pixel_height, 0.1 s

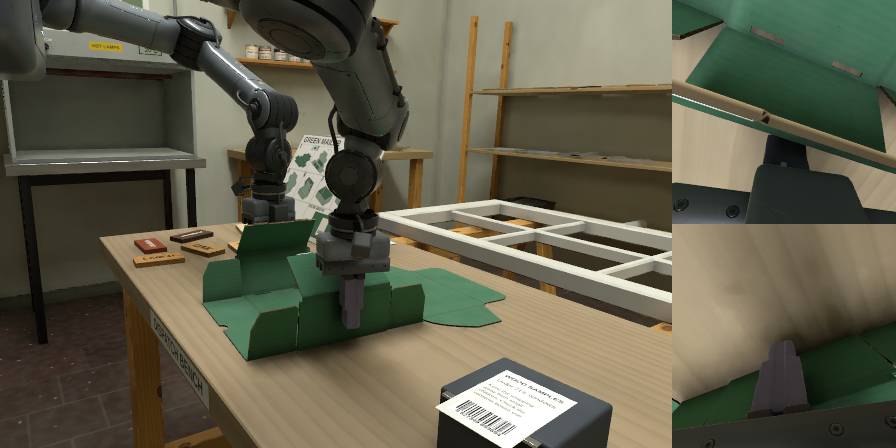R 28 289 679, 0 100 0, -96 0 -27, 0. L -128 290 970, 0 100 0, -77 0 -64, 0. Camera 339, 0 22 98, 100 -2 0

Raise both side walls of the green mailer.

R359330039500500500500 L264258039500500500501
